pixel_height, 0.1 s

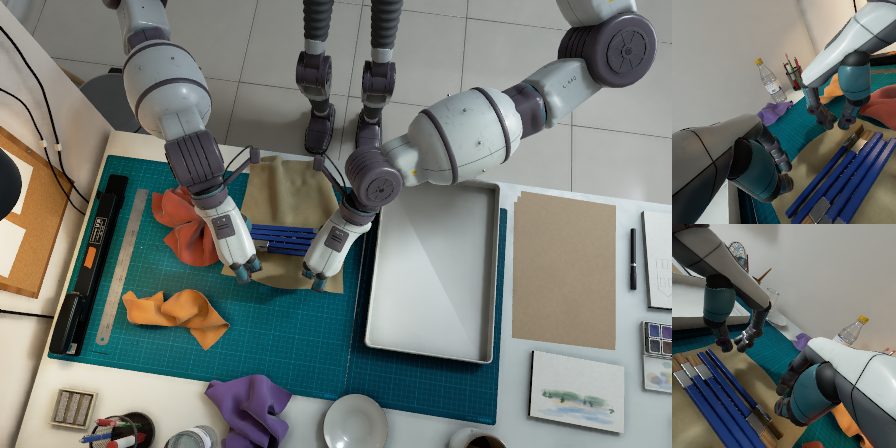R -165 991 227, 10 99 -11, 25 -13 -96, 5, tips 21 45 153, 30 71 154, 6 71 155. L -25 990 211, -11 99 -9, 42 13 90, 6, tips 21 -45 154, 30 -71 155, 6 -71 155. Base. Camera 1038, 1 96 29, 100 -1 0

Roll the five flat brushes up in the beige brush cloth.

R248258051502485502504t500499500i500501500m500501500 L320267052502516497504t500501500i500499500m500499500 B500500500
